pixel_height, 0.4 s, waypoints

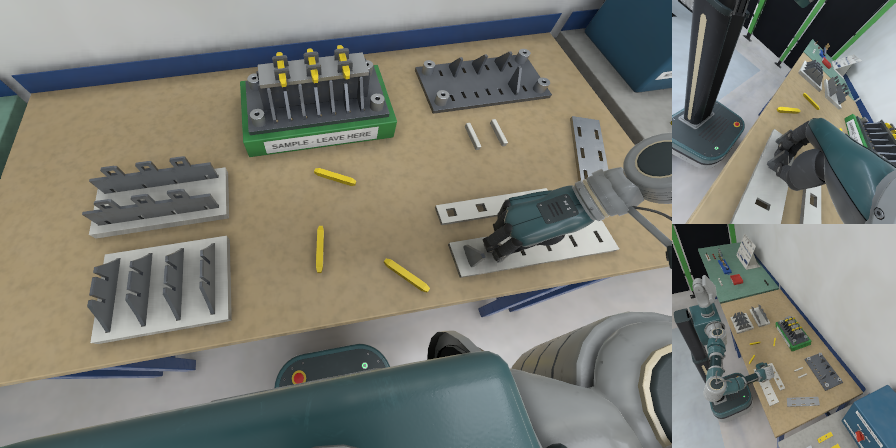R 285 499 192, -8 100 0, -98 -8 -17, 2, tips 15 40 123, 23 57 125, 6 57 124, -10 41 57, -21 40 52. Base. Head -10 64. Camera 537, 0 90 44, 100 0 0

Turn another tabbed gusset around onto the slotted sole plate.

R507245060501500500498t502512496i499495498m500495498r500500500l500500500 B500500500 E500499
